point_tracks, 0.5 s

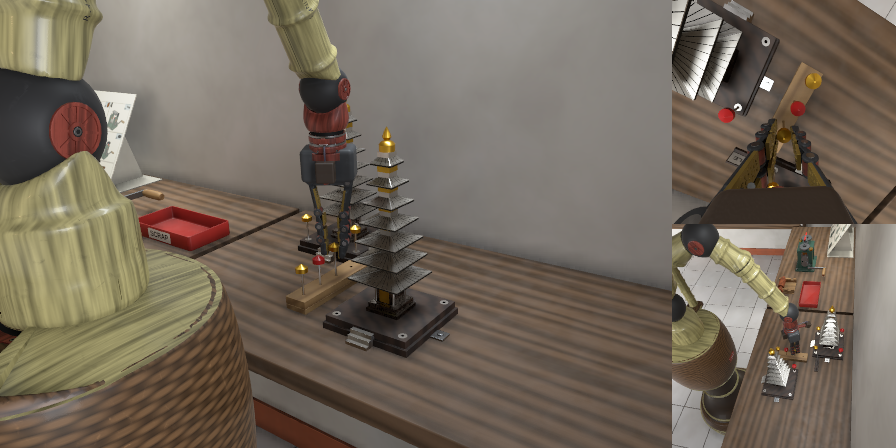R -4 35 1121, 5 93 36, -99 0 16, 20. Base. Camera 514, -5 -93 -35
0: (329.0, 178.8, 1.078)
1: (343.8, 242.6, 1.118)
2: (321.9, 242.4, 1.124)
base: (0.000, 0.000, 0.000)

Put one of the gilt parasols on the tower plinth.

0: (319.8, 134.6, 1.014)
1: (330.1, 203.9, 1.056)
2: (318.6, 203.8, 1.060)
